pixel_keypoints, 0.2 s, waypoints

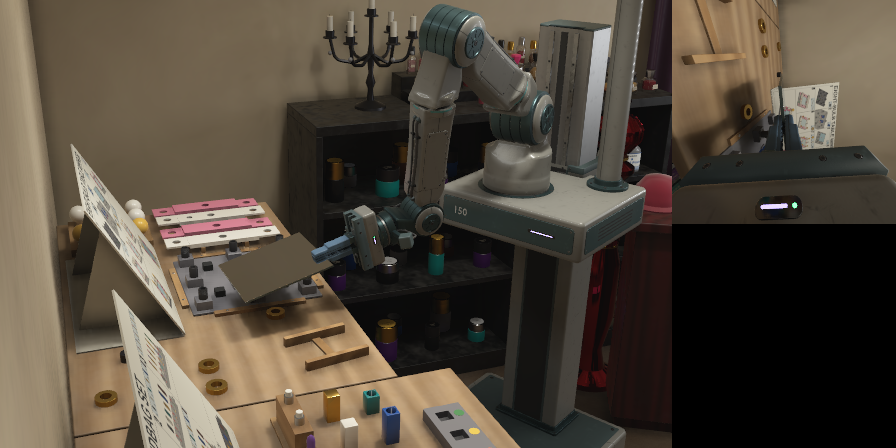R -31 61 1587, -89 36 -28, -22 -87 -44, 3. Base. Camera 760, 0 -93 -37

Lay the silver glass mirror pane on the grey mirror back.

R521498527467535528465523530 B500500500
